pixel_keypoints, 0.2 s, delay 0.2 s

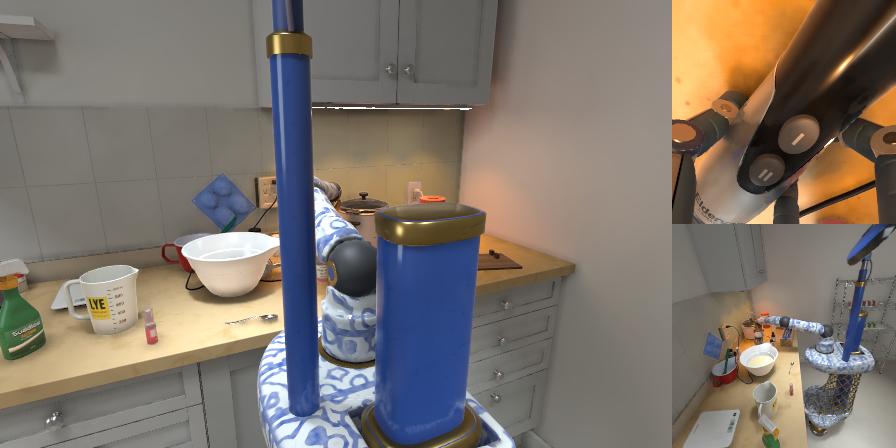R -36 125 1378, -8 96 28, 59 27 -76, 47, tips 0 -39 154, 17 18 144, -26 18 150. Base. Camera 497, -1 -97 -25

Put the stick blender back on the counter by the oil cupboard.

R492505500486547497494553505t500512499i494486495m501496499 B500500500
